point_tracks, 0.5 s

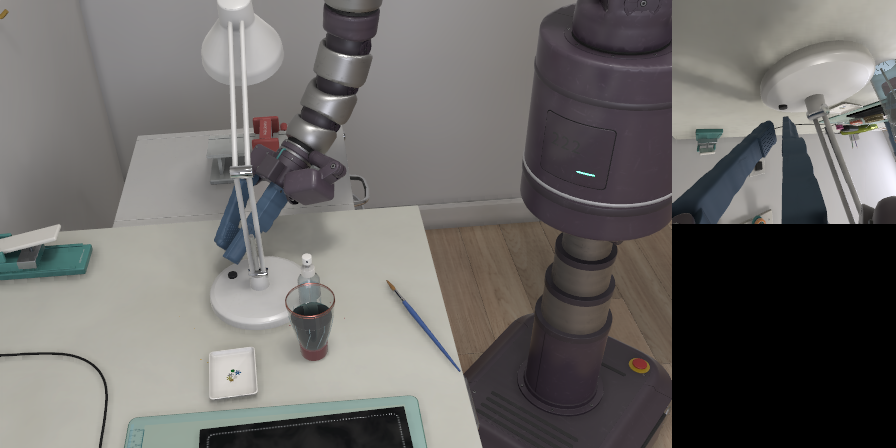R -174 49 1279, -54 84 -8, 70 40 -58, 14. Camera 863, -4 -80 -60
0: (270.3, 192.5, 1.288)
1: (224.5, 248.1, 1.289)
2: (237.2, 256.7, 1.269)

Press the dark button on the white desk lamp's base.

0: (268.5, 198.9, 1.297)
1: (223.0, 254.1, 1.297)
2: (235.6, 262.8, 1.277)
